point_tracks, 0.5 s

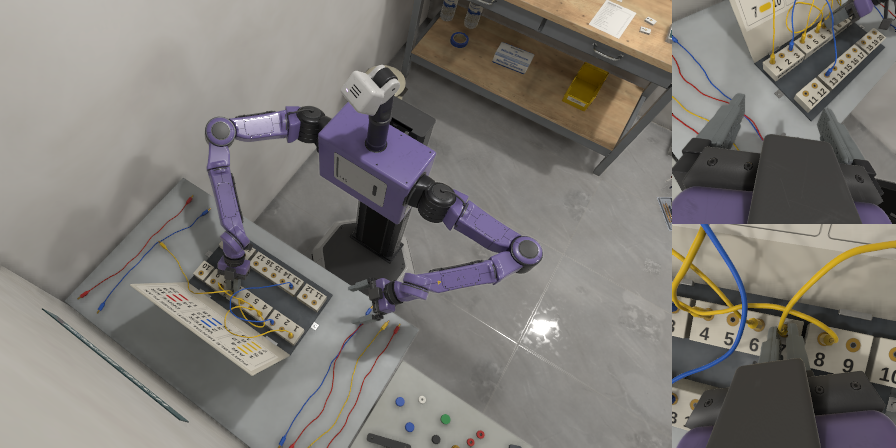R -347 224 1627, -13 84 52, -97 -21 9, 11. L 59 246 1463, -79 33 51, -9 -89 45, 94. Base. Camera 2477, 1 -44 -90
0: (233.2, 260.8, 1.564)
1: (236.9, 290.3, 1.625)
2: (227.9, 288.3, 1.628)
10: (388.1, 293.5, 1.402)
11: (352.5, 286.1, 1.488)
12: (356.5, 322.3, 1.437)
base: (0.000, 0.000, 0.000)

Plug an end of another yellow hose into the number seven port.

0: (233.6, 262.8, 1.577)
1: (236.2, 291.0, 1.642)
2: (230.4, 289.7, 1.644)
10: (387.5, 294.1, 1.402)
11: (352.0, 286.5, 1.489)
12: (356.1, 322.8, 1.438)
